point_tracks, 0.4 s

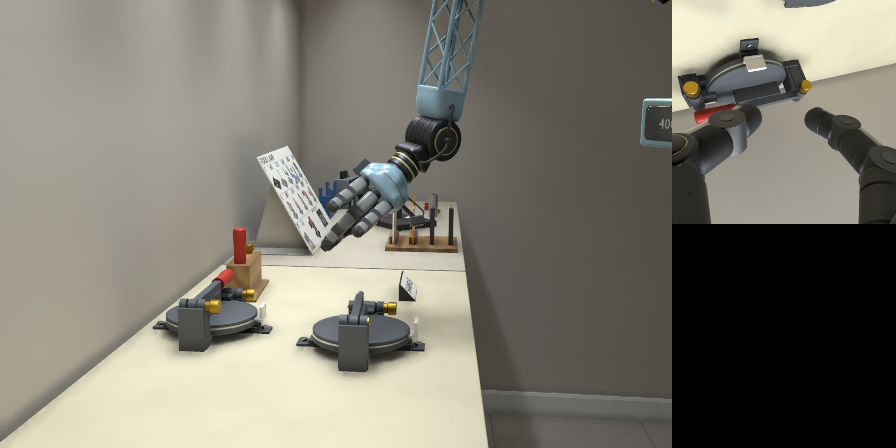R -5 25 1431, -69 69 -22, 11 -21 -97, 36, tips 0 -31 176, 30 125 157, 0 28 178, -30 125 157. Camera 1345, 0 -99 -17
0: (376.4, 192.3, 1.457)
1: (330.6, 239.2, 1.458)
2: (333.8, 233.4, 1.403)
3: (0.000, -0.031, 0.176)
4: (0.030, 0.125, 0.157)
5: (0.000, 0.028, 0.178)
6: (-0.030, 0.125, 0.157)

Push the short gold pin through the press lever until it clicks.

0: (348.9, 183.3, 1.555)
1: (301.8, 222.8, 1.553)
2: (313.0, 226.6, 1.504)
6: (-0.030, 0.124, 0.156)
